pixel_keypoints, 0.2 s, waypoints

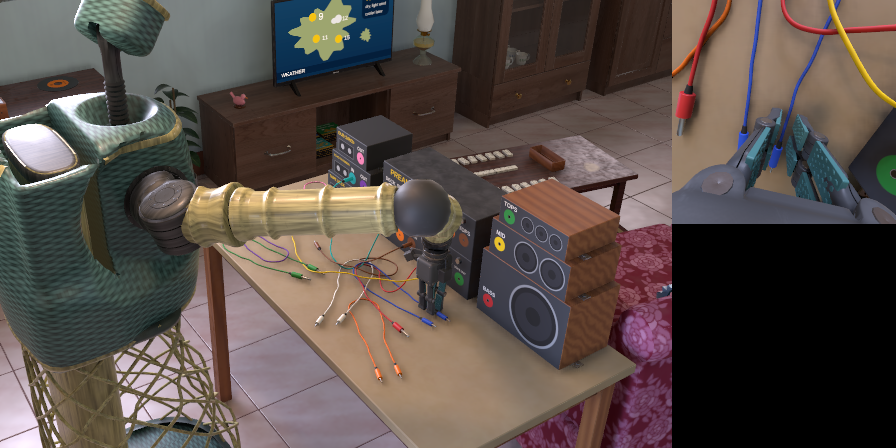R 249 208 2222, -1 86 51, 75 -33 57, 18. Base. Camera 1350, 1 -86 -52

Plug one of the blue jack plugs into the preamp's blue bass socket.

R596563502588623502598615502 B500500500
